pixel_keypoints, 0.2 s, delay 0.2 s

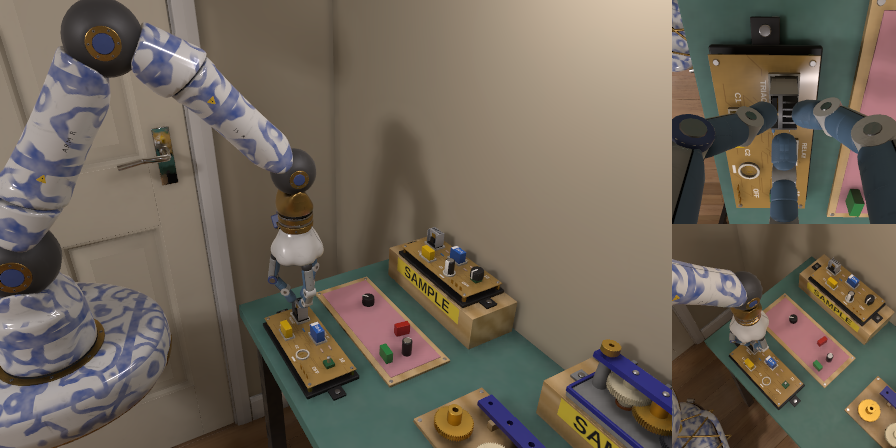R -68 133 963, 0 87 50, 100 1 -4, 14, tips 0 -14 147, 13 7 147, -14 8 146. Base. Camera 658, -2 -87 -49

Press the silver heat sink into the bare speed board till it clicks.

R460522502458605501468605501t500508500i493496500m506496500 B500500500
